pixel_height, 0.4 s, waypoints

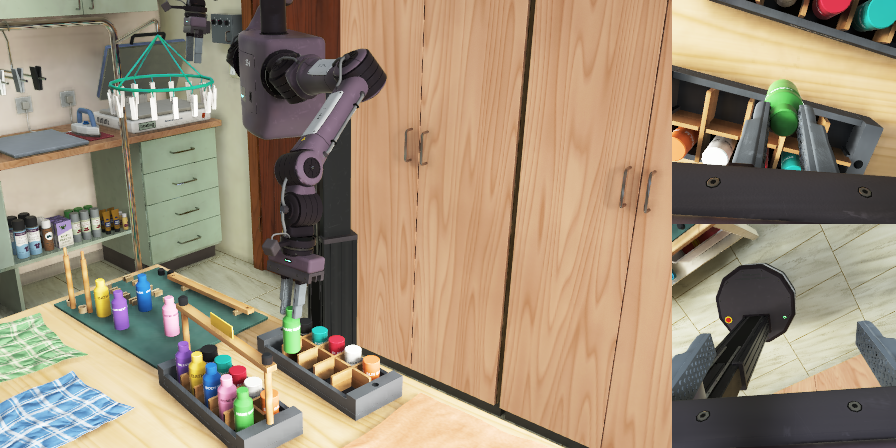R -436 261 2198, -9 99 -10, -39 6 92, 110. L -92 645 1266, -11 98 -13, -78 0 63, 21. Base. Camera 827, 0 34 94, 100 0 0

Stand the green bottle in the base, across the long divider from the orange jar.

R193057566500500500500 L349330163500455499496 B500500500
